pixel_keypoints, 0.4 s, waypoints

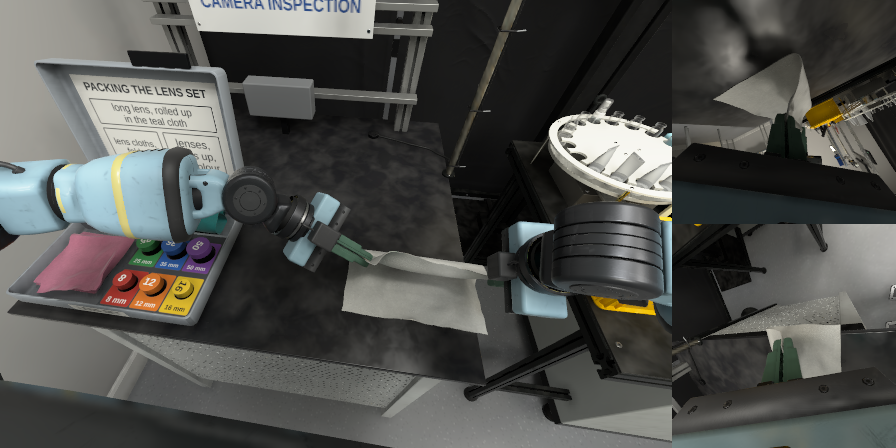R 256 86 442, 10 30 95, -13 95 -28, 2. L 45 57 471, 79 47 40, 50 -86 3, 2. Base. Head 8 50. Camera 467, 0 -64 -77

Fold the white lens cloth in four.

R703563501658572499659588502 L467498501527542501523555501 B500500500
